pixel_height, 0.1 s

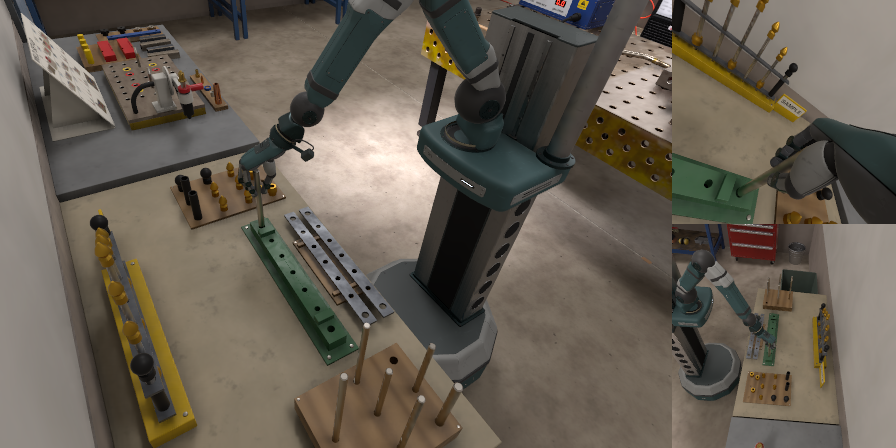R -156 675 823, -4 100 -1, -98 -4 -20, 7, tips 16 34 124, 25 56 126, 6 56 125. Base. Camera 837, 4 69 72, 100 -5 0

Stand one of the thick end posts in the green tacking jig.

R257189159500501500493t501510497i498493497m500497499 B500500500
